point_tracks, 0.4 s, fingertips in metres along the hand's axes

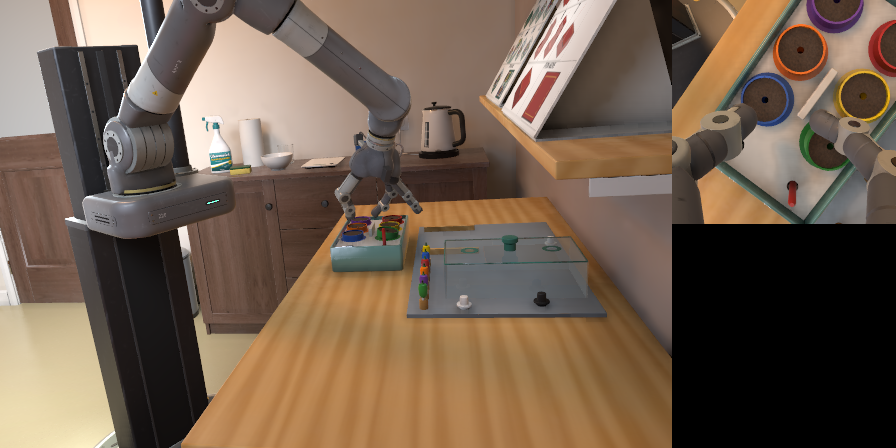R 66 -33 1259, -15 79 60, 93 -10 37, 42, tips 0 -34 176, 30 125 157, 0 31 178, -30 125 157. Base. Camera 422, -9 -96 -26
0: (373.3, 165.4, 1.188)
1: (351.2, 210.2, 1.248)
2: (375.2, 207.9, 1.271)
3 thumb: (0.000, -0.034, 0.176)
4 index: (0.030, 0.125, 0.157)
5 middle: (0.000, 0.031, 0.178)
6 ring: (-0.030, 0.125, 0.157)
base: (0.000, 0.000, 0.000)

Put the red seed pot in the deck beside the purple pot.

0: (372.4, 175.6, 1.172)
1: (348.3, 217.8, 1.239)
2: (372.7, 215.8, 1.261)
5 middle: (0.000, 0.032, 0.178)
